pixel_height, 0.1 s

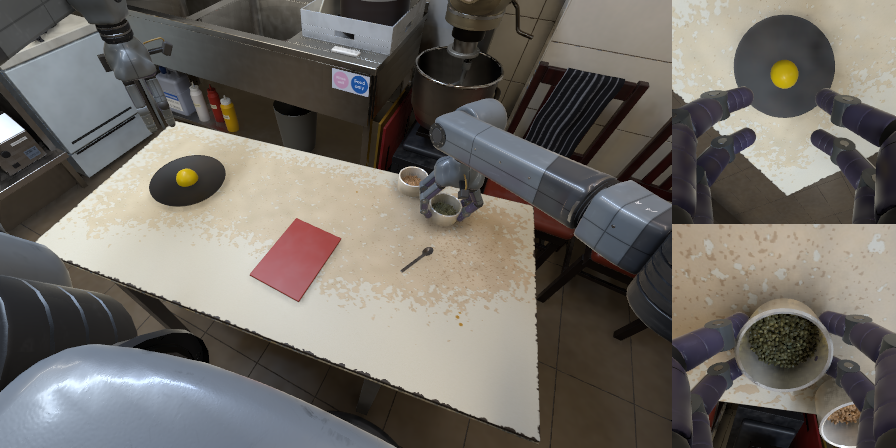R 288 643 562, 0 100 1, -99 0 13, 61, tips 23 -40 175, 22 41 175, -22 40 175, -22 -43 175. L -443 455 703, 0 100 0, 54 0 -84, 56, tips 22 38 176, 22 -38 176, -22 -38 176, -22 38 176. Camera 675, 0 78 62, 100 0 0

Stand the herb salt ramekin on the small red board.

R446202056500500500485t500515497i500477495m500478495r500524495 L156114220500500500499t500501500i500500500m500500500r500500500
